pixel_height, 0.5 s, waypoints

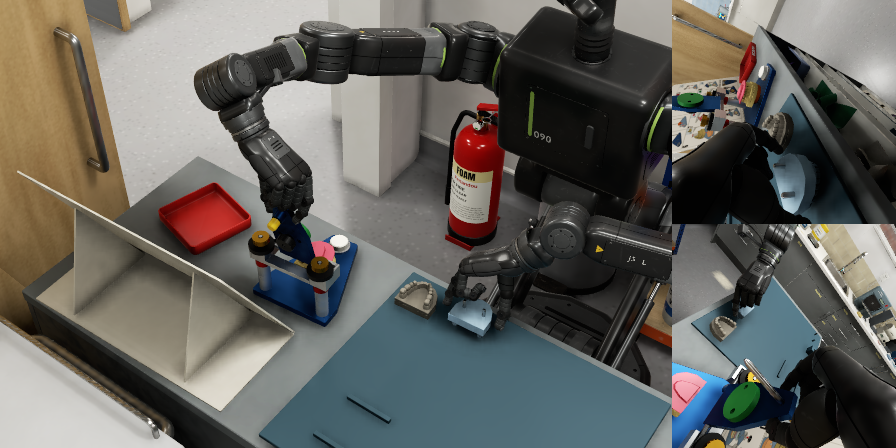R -106 1063 1141, -9 99 -14, 85 0 -53, 20, tips 14 23 124, 14 70 125, 6 45 63, -10 43 56, -22 42 51. L 196 1249 1094, -24 91 -35, 82 0 -57, 55, tips 15 1 125, 15 -95 126, 6 -44 74, -10 -40 66, -21 -39 60. Base. Camera 1293, -2 69 72, 100 2 0

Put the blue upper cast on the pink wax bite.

R284210230500500500485t501523493i504477493m500500500r500500500l500500500 L472312038500500500494t500496500i501504500m500500499r500500499l500499499 B500500500
